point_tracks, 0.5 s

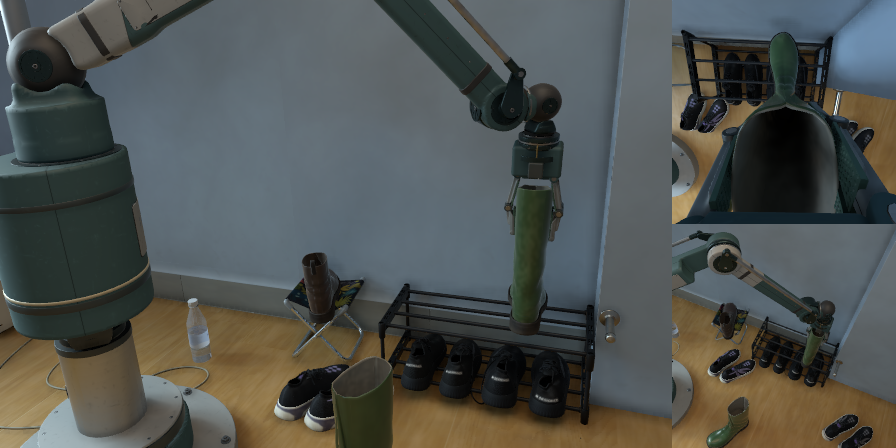R 480 6 1373, 7 92 40, 93 8 -36, 79. Camera 1002, -6 -94 -33
0: (534.7, 179.1, 1.326)
1: (510.1, 223.9, 1.391)
2: (552.8, 227.3, 1.356)

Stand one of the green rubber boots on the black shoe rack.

0: (539.8, 193.8, 1.333)
1: (517.9, 237.5, 1.399)
2: (556.4, 241.2, 1.364)
